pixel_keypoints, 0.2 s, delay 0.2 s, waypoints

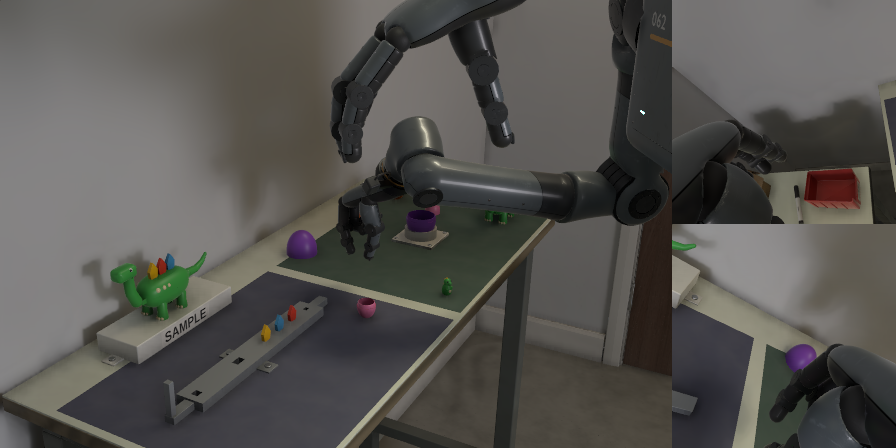R 41 38 1358, 1 92 38, -64 -29 71, 8, tips 17 28 124, 25 63 125, 6 44 74, -13 40 66. L 68 -70 632, 0 93 38, 100 -3 7, 96, tips 17 13 122, 29 -106 123, 6 -107 125, -18 -107 121. Base. Camera 631, 0 -93 -38

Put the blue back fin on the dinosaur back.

R480457442487570442474559446t500499500i501501500m500501500r500500500 L594130501 B500500500
